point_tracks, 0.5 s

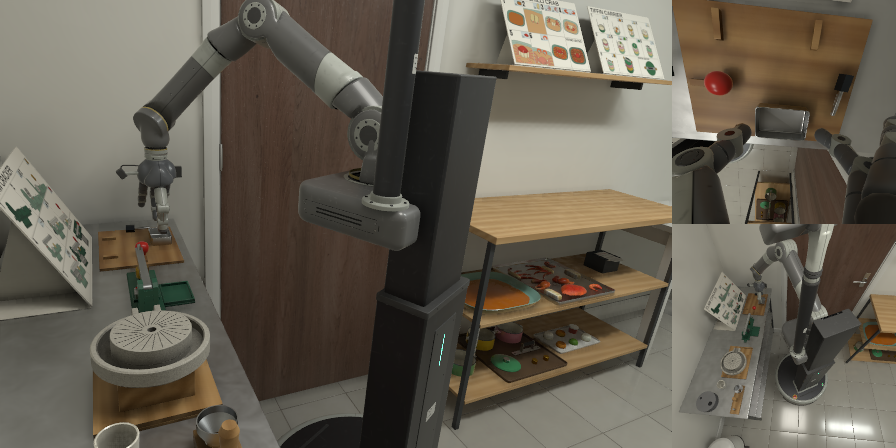R -502 -14 1337, -8 94 32, -47 -32 82, 86, tips 0 -57 176, 30 124 157, 0 53 178, -30 122 160. Base. Camera 529, 8 -94 -32
0: (156.2, 177.0, 1.299)
1: (161.3, 224.3, 1.294)
2: (155.1, 212.5, 1.381)
3: (0.000, -0.057, 0.176)
4: (0.030, 0.124, 0.157)
5: (0.000, 0.053, 0.178)
6: (-0.030, 0.122, 0.160)
base: (0.000, 0.000, 0.000)

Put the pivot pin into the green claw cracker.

0: (149.6, 174.0, 1.305)
1: (160.9, 217.7, 1.330)
2: (142.5, 212.6, 1.358)
3: (0.000, -0.037, 0.158)
4: (0.030, 0.125, 0.157)
5: (0.000, 0.035, 0.161)
6: (-0.030, 0.125, 0.157)
